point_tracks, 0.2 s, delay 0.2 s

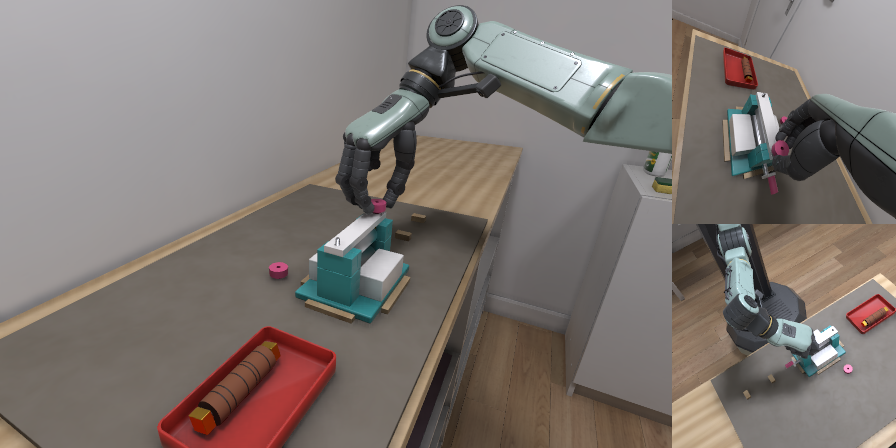R 65 -38 598, -2 91 41, -93 13 -35, 21, tips 18 36 148, 30 77 149, 8 76 149, -13 50 71. Camera 334, 2 -91 -41
0: (381.7, 120.2, 0.549)
1: (388.0, 197.1, 0.605)
2: (364.5, 200.1, 0.591)
3: (0.018, 0.036, 0.148)
4: (0.030, 0.077, 0.149)
5: (0.008, 0.076, 0.149)
6: (-0.013, 0.050, 0.071)

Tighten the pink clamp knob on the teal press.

0: (380.9, 120.6, 0.547)
1: (384.0, 200.0, 0.594)
2: (367.1, 198.3, 0.599)
3: (0.021, 0.050, 0.144)
4: (0.029, 0.070, 0.147)
5: (0.008, 0.071, 0.147)
6: (-0.013, 0.051, 0.068)
